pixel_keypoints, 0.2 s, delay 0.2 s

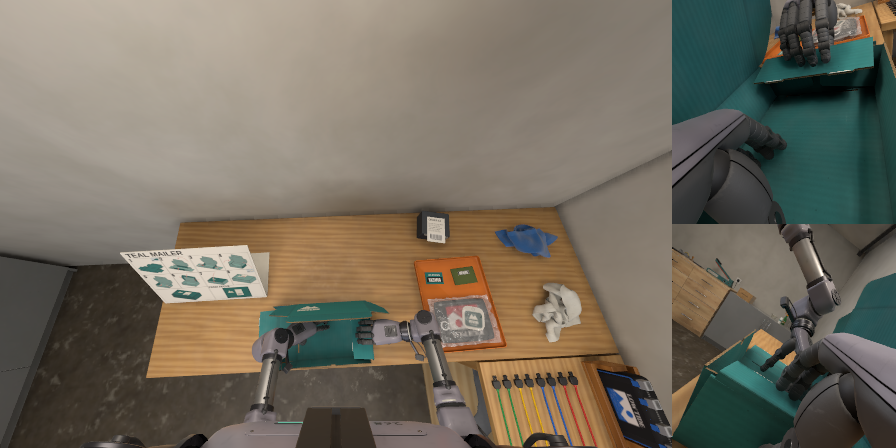R 115 419 828, -50 39 77, -86 -16 -48, 53, tips 15 13 124, 24 81 126, 5 81 125, -14 80 122, -35 80 110. L -84 433 874, 23 52 82, -77 62 -17, 96, tips 9 6 124, 26 -105 124, 5 -106 125, -16 -102 123, -40 -102 103. Base. Head 0 69. Camera 1792, 0 -36 -93

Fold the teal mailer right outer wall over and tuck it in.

R552668501537666497523669504t500500500i500499500m500501500r500501500l500501500 L467657503466679503489648501t502500500i500500500m500500500r500498499 E500500
